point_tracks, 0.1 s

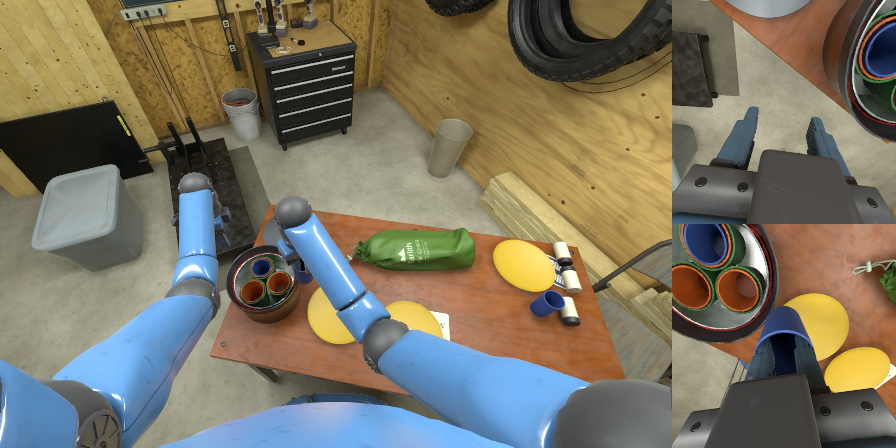R -90 108 783, 0 58 81, 82 -46 33, 26. L -357 38 915, 0 59 81, 29 77 -57, 56. Base. Head 0 54. Camera 927, 0 -59 -81
0: (297.2, 238.8, 0.685)
1: (294.5, 266.8, 0.775)
2: (309.1, 258.3, 0.790)
10: (209.4, 211.3, 0.818)
11: (223.7, 244.6, 0.894)
12: (222.0, 225.6, 0.937)
base: (0.000, 0.000, 0.000)
head: (0.000, 0.942)

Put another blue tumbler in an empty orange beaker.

0: (272.6, 236.9, 0.684)
1: (272.2, 265.8, 0.773)
2: (288.2, 256.7, 0.790)
